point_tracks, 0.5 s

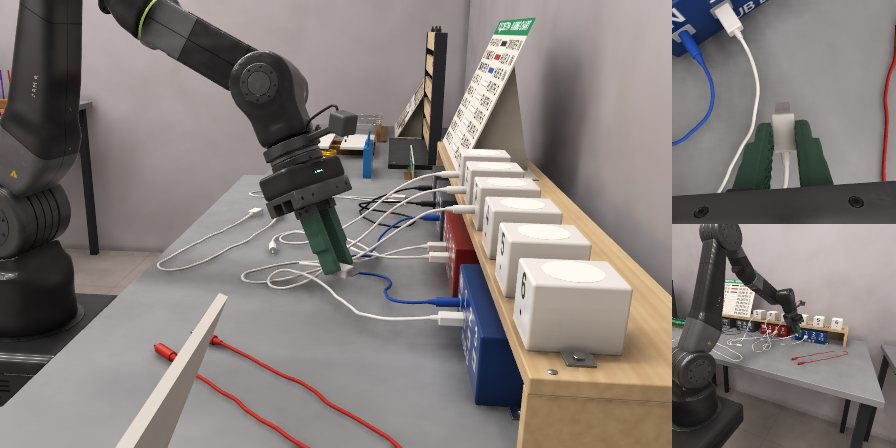R 0 44 784, 36 93 2, -55 23 -80, 17. Base. Camera 362, 1 -96 -28
0: (298.5, 166.3, 0.782)
1: (343.3, 255.4, 0.799)
2: (326.4, 263.9, 0.769)
base: (0.000, 0.000, 0.000)

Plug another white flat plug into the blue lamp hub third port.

0: (329.1, 214.7, 0.663)
1: (379.5, 308.9, 0.703)
2: (378.6, 320.5, 0.674)
